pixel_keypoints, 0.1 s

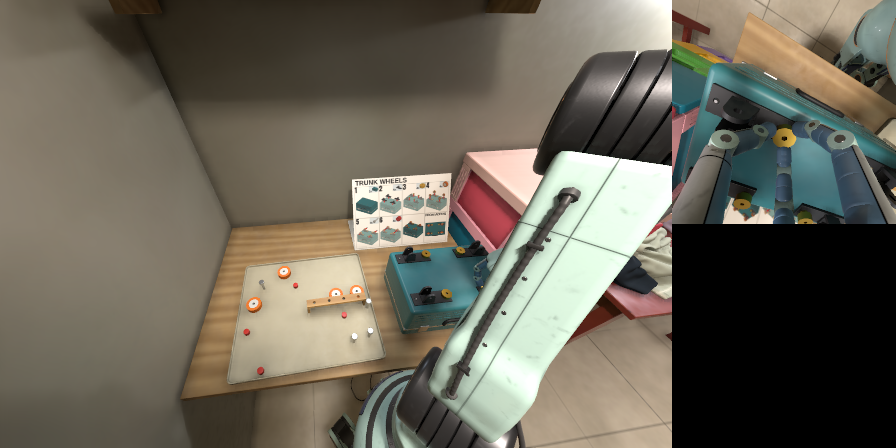R 433 182 636, -1 72 69, -100 5 -6, 23, tips 0 -19 147, 17 10 147, -17 10 147. Base. Camera 757, 0 -72 -69

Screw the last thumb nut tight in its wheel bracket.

R672557504654594502645594506t500511494i484491491m516491491 B500500500
